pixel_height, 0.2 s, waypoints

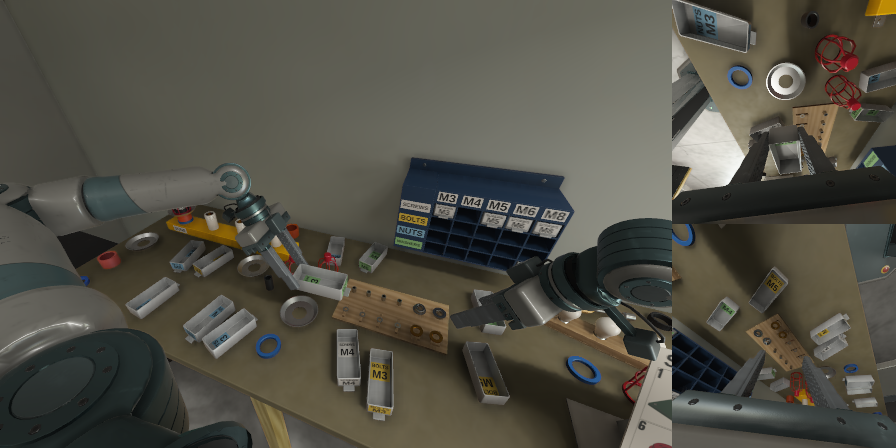R 253 407 315, -24 87 44, -88 1 -48, 68. L -89 454 456, 47 87 -15, 31 0 95, 51. Base. Head 38 34. Camera 629, 0 56 83, 100 0 0

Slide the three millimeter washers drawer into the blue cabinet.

R457328198499481501500 L330283167500529499489 B500500500
